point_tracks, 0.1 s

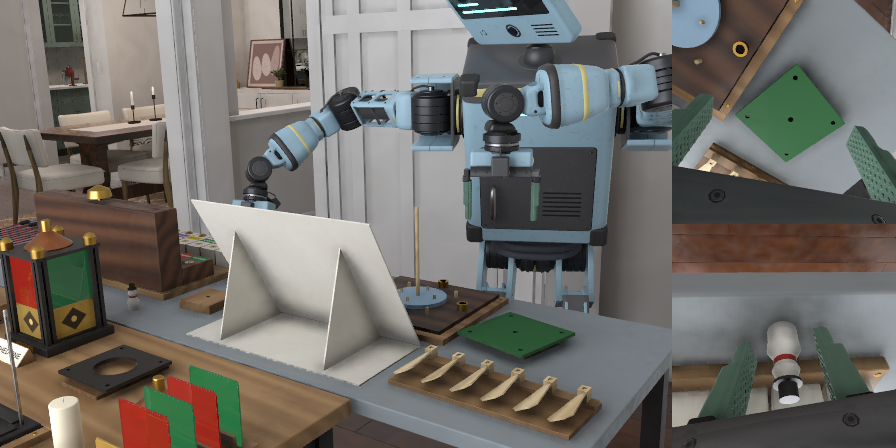R -237 58 2039, -12 98 -13, 92 6 -39, 48. L 313 -21 1432, 4 97 24, 96 3 -27, 110. Base. Camera 551, -4 -97 -24
0: (253.4, 201.0, 2.055)
1: (236.5, 243.6, 2.052)
2: (258.5, 245.4, 2.026)
10: (500.8, 149.3, 1.403)
11: (535.2, 212.9, 1.414)
12: (465.3, 211.3, 1.449)
base: (0.000, 0.000, 0.000)

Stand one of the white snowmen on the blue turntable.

0: (253.4, 201.0, 2.055)
1: (242.9, 244.1, 2.045)
2: (252.0, 244.9, 2.033)
10: (500.8, 149.4, 1.403)
11: (535.2, 213.0, 1.414)
12: (465.3, 211.3, 1.449)
